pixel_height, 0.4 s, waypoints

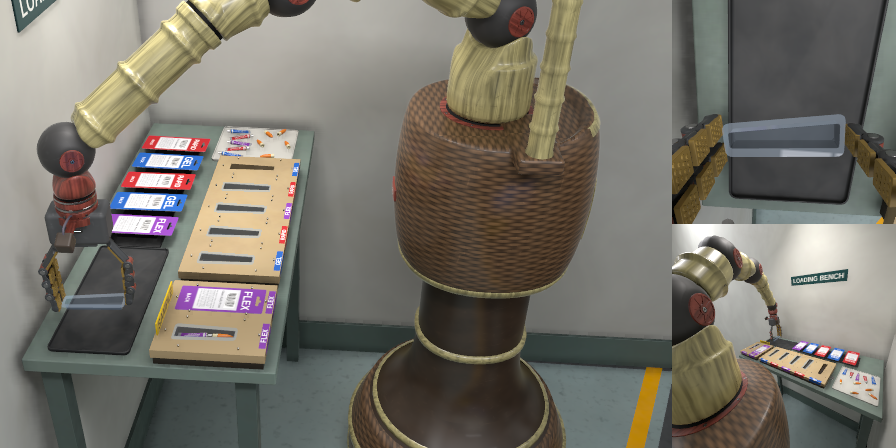R -382 828 1031, 0 100 0, 100 0 7, 103. Camera 871, 2 54 84, 100 -3 0

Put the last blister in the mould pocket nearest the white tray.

R117248093500448500498
